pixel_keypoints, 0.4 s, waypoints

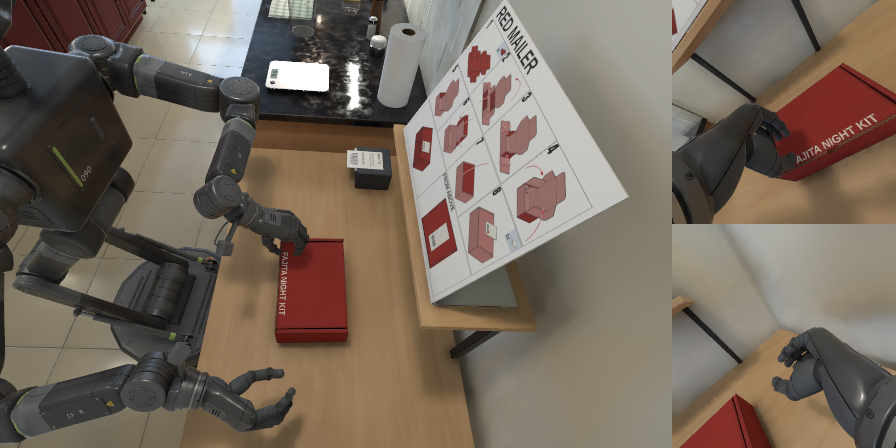R -99 299 632, 75 -11 65, 54 68 -50, 24, tips 15 27 124, 21 67 126, 4 66 125, -12 67 122, -28 69 109. L -118 64 816, 4 56 83, -100 5 1, 29, tips 15 -27 124, 21 -70 125, 4 -72 125, -12 -71 122, -27 -74 109. Base. Camera 1647, 7 -56 -82

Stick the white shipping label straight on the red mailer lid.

R384783503440719504453755500t500500500i500501499m500500500r500500500l500500500 L446450593457494583472489573t500502500i500502500m500503500r500503500l500503500 B500500500
